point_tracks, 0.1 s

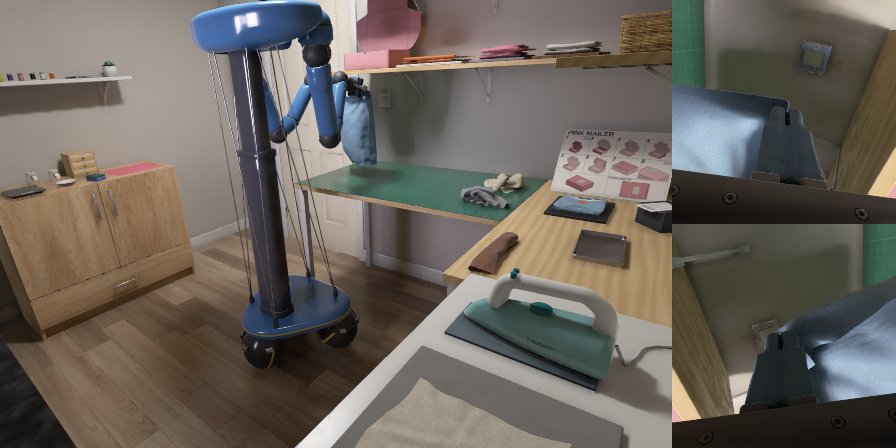R 159 -682 2076, 62 5 78, -18 98 8, 3. L 14 -719 2197, 63 5 78, 18 -98 -8, 2. Base. Camera 1380, -6 -93 -36
0: (351.8, 85.2, 1.983)
1: (365.8, 90.4, 2.075)
2: (365.0, 94.7, 2.077)
10: (323.4, 86.2, 2.104)
11: (337.9, 91.1, 2.196)
12: (337.2, 95.0, 2.198)
base: (0.000, 0.000, 0.000)

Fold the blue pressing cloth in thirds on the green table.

0: (352.6, 85.2, 1.987)
1: (366.6, 89.7, 2.079)
2: (365.8, 94.5, 2.082)
10: (324.2, 86.2, 2.108)
11: (338.6, 90.7, 2.200)
12: (338.0, 94.7, 2.202)
